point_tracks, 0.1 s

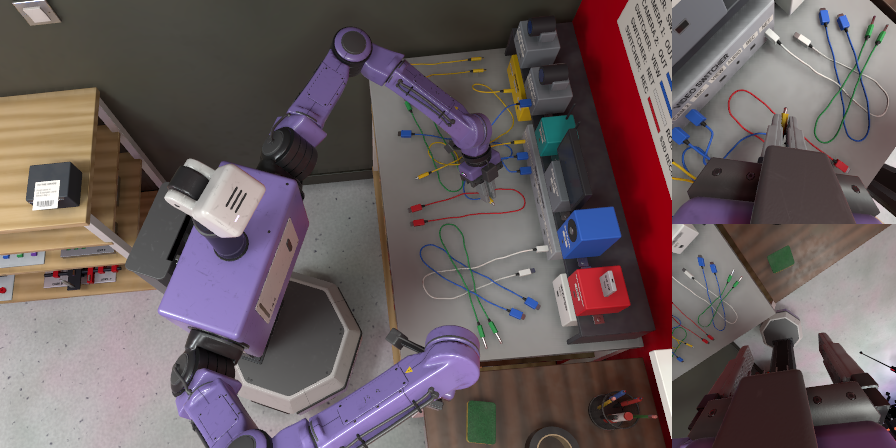R 182 267 1056, 7 35 93, -31 90 -32, 94. L 388 -75 1520, 35 68 64, -81 56 -16, 10. Base. Camera 1528, -7 -35 -93
0: (444.4, 364.4, 0.944)
1: (445.2, 342.5, 1.074)
2: (428.9, 405.2, 1.038)
10: (477.6, 158.5, 1.443)
11: (482.2, 197.1, 1.517)
12: (491.2, 190.7, 1.522)
base: (0.000, 0.000, 0.000)

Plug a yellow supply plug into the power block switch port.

0: (444.7, 364.4, 0.944)
1: (445.6, 342.5, 1.074)
2: (429.3, 405.2, 1.038)
10: (471.1, 134.2, 1.441)
11: (481.8, 170.3, 1.518)
12: (486.6, 164.9, 1.522)
